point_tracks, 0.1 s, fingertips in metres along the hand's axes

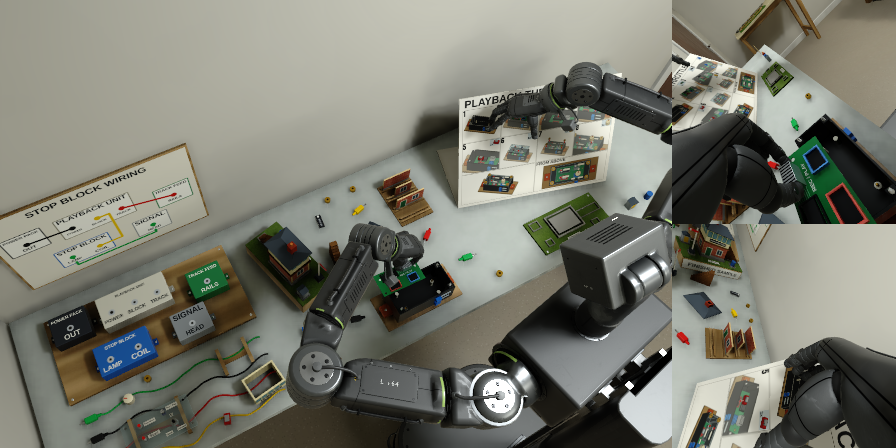R 412 -217 1442, -2 49 87, -96 -25 12, 81, tips 13 -10 103, 18 89 104, 3 90 105, -11 90 102, -24 88 86. L 157 92 1391, -2 49 87, -88 40 -24, 8, tips 13 -26 104, 13 -55 105, 5 -37 53, -9 -35 47, -18 -35 43. Base. Camera 2256, 2 -49 -87
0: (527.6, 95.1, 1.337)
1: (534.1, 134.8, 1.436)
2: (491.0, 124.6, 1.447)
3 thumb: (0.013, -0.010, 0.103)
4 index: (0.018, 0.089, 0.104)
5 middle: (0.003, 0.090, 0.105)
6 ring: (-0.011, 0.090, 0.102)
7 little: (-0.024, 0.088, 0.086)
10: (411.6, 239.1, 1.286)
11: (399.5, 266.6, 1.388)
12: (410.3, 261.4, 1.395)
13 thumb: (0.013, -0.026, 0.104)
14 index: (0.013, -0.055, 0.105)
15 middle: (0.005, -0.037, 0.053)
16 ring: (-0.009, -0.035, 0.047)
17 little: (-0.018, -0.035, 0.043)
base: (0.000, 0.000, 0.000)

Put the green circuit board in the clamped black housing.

0: (527.0, 95.5, 1.336)
1: (533.7, 135.0, 1.434)
2: (490.6, 124.8, 1.446)
10: (411.1, 239.6, 1.286)
11: (400.7, 266.3, 1.388)
12: (408.3, 262.6, 1.393)
13 thumb: (0.014, -0.038, 0.101)
14 index: (0.015, -0.043, 0.101)
17 little: (-0.018, -0.035, 0.042)
base: (-0.001, -0.015, 0.000)
